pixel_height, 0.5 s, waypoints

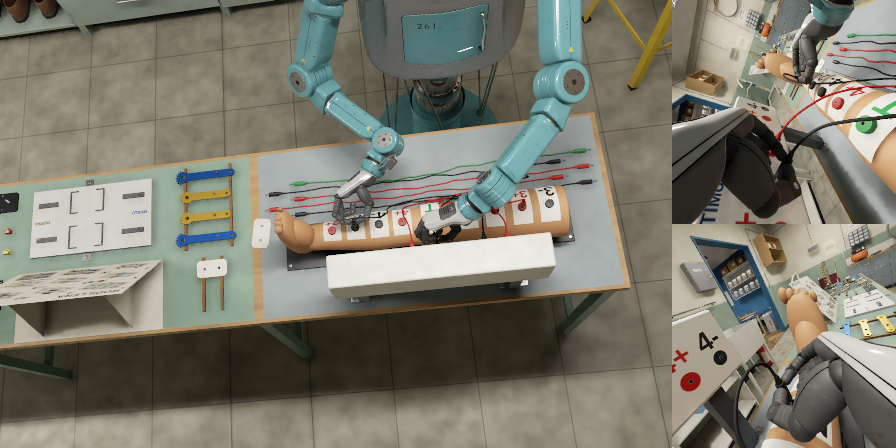R -174 1654 537, 5 39 -92, -100 -5 -7, 1, tips 18 35 106, 18 57 108, 6 44 65. L 21 1611 473, -14 90 -40, 98 17 5, 1, tips 18 -35 106, 18 -57 108, 6 -44 65. Base. Camera 1808, -12 94 31, 99 13 0

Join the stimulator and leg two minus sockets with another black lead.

R353225152500500500499t500506497i501494496m500500500 L434243197501500501499t500495497i501506497m500500499 B500500500
